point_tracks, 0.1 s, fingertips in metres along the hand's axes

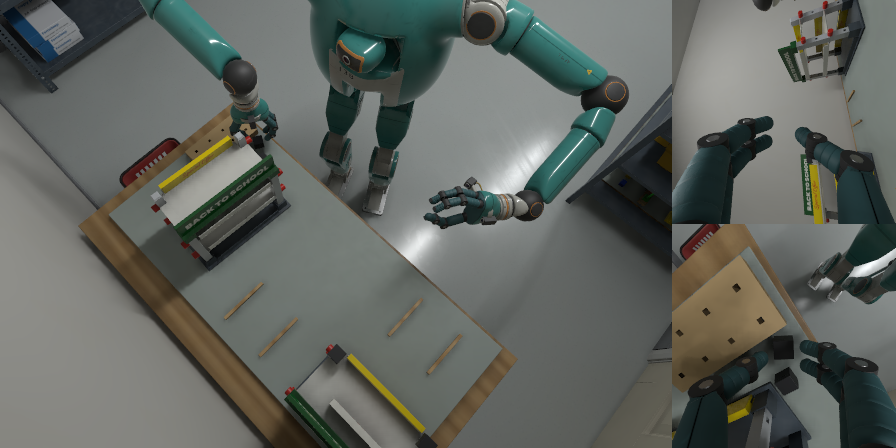R -207 -232 1178, -2 33 94, 97 -24 10, 34, tips 0 -26 146, 12 25 147, -12 25 147. L 211 -28 965, -96 6 -29, -20 59 78, 24, tips 0 21 146, 12 -20 147, -12 -20 147. Base. Camera 1092, 1 -34 -94
0: (247.9, 107.5, 1.065)
1: (245.2, 136.1, 1.175)
2: (265.7, 131.6, 1.181)
3 thumb: (0.000, -0.026, 0.146)
4 index: (0.012, 0.025, 0.147)
5 middle: (-0.012, 0.025, 0.147)
10: (482.5, 207.1, 0.999)
11: (430.2, 215.9, 0.982)
12: (437.8, 203.2, 0.948)
13 thumb: (0.000, 0.021, 0.146)
14 index: (0.012, -0.020, 0.147)
15 middle: (-0.012, -0.020, 0.147)
base: (0.000, 0.000, 0.000)

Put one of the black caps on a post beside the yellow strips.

0: (248.4, 111.2, 1.078)
1: (245.8, 139.2, 1.188)
2: (266.0, 134.7, 1.194)
4 index: (0.012, 0.025, 0.146)
10: (482.5, 207.0, 0.999)
11: (430.2, 215.9, 0.982)
12: (437.8, 203.2, 0.948)
14 index: (0.012, -0.019, 0.147)
